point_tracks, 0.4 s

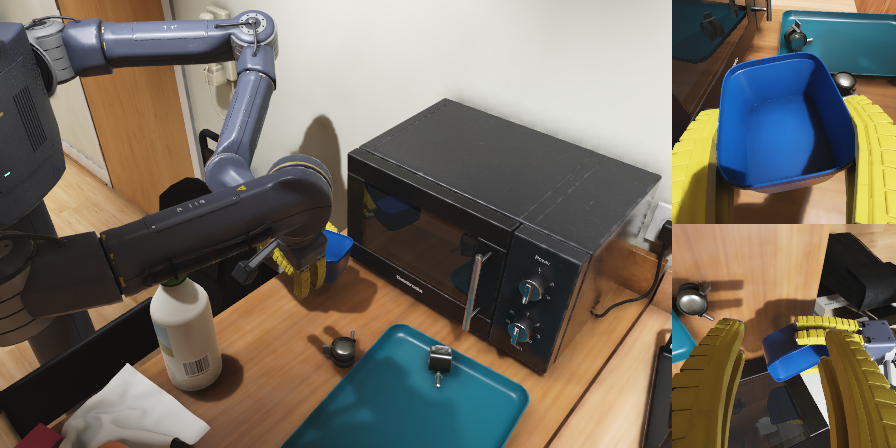R -73 69 931, -10 44 89, -62 -73 29, 68. L -38 56 1092, 75 64 -17, -53 43 -73, 90. Camera 1738, -1 -79 -62
0: (293.0, 234.5, 0.824)
1: (306.6, 286.3, 0.918)
2: (274.2, 245.4, 0.944)
10: (269.4, 212.1, 1.113)
11: (298.4, 266.1, 1.052)
12: (330.8, 239.4, 1.132)

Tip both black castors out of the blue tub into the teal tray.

0: (330.2, 261.0, 0.875)
1: (340.8, 328.2, 0.932)
2: (319.0, 289.2, 0.988)
10: (262.4, 215.6, 1.148)
11: (290.7, 269.0, 1.094)
12: (322.9, 239.6, 1.162)
